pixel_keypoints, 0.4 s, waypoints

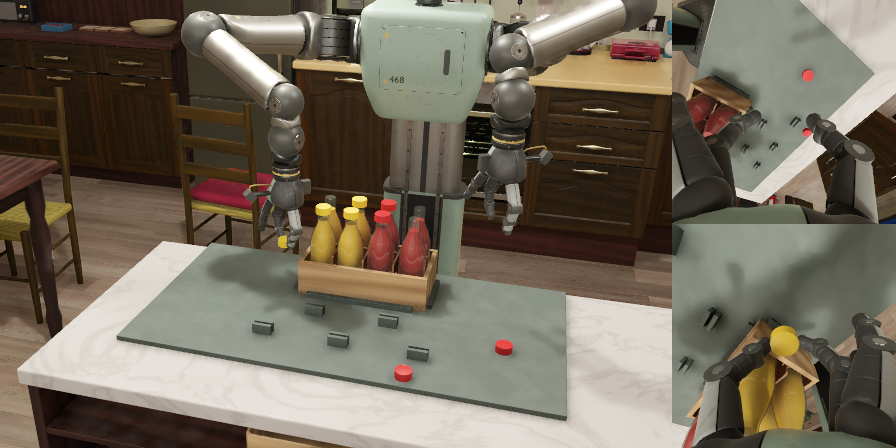R -111 32 1633, -3 91 42, -49 -38 78, 26, tips 0 -22 144, 23 81 144, 0 21 146, -23 88 141. L 314 -11 1405, -2 91 41, 24 40 -88, 52, tips 0 36 145, 23 -102 129, 0 -34 147, -23 -102 129. Base. Camera 824, 1 -91 -41

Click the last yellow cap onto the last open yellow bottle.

R469382503471461506465454499t500529486i500497501m500456473r500500499 L669403499670503498653478501t500500501i500500501m500500500r500500500 B500500500
